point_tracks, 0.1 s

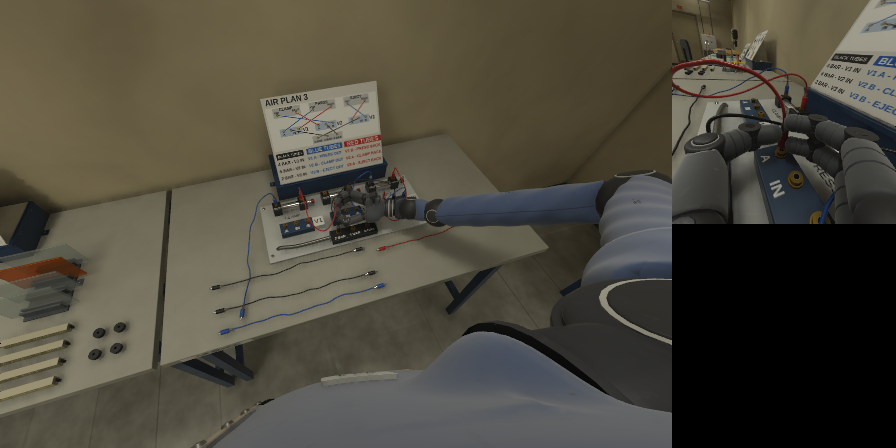R -3 -59 995, -97 -3 22, 15 -83 54, 2, tips 0 -14 159, 15 9 160, -15 12 161. Base. Head -16 53. Camera 829, 0 -59 -80
0: (367.6, 207.0, 0.968)
1: (333.8, 209.0, 0.989)
2: (334.7, 204.1, 1.001)
3: (0.000, -0.014, 0.159)
4: (0.015, 0.009, 0.160)
5: (-0.015, 0.012, 0.161)
base: (0.000, 0.000, 0.000)
head: (-0.287, 0.929)

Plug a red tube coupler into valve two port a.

0: (367.4, 207.9, 0.973)
1: (333.8, 209.7, 0.994)
2: (334.6, 205.3, 1.005)
3: (0.000, 0.000, 0.150)
4: (0.015, -0.001, 0.155)
5: (-0.015, -0.001, 0.154)
head: (-0.286, 0.929)
